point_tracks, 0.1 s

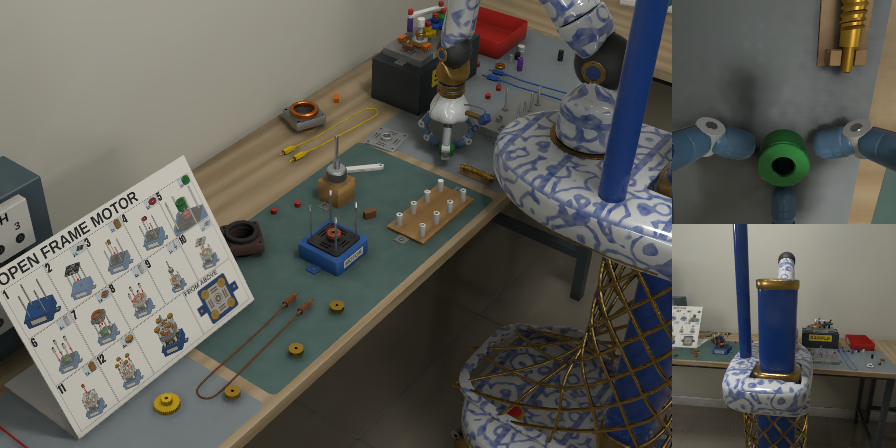R 248 -166 2248, 0 79 61, -93 22 -29, 44, tips 0 -30 132, 26 15 133, -26 15 132. Base. Camera 1257, 0 -79 -61
0: (449.0, 102.9, 2.175)
1: (458.1, 146.2, 2.257)
2: (432.4, 152.0, 2.239)
3: (0.000, -0.030, 0.132)
4: (0.026, 0.015, 0.133)
5: (-0.026, 0.015, 0.132)
base: (0.000, 0.000, 0.000)

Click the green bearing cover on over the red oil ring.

0: (449.0, 103.0, 2.175)
1: (457.8, 146.4, 2.258)
2: (432.8, 152.0, 2.240)
3: (0.000, -0.029, 0.132)
4: (0.024, 0.014, 0.132)
5: (-0.024, 0.014, 0.132)
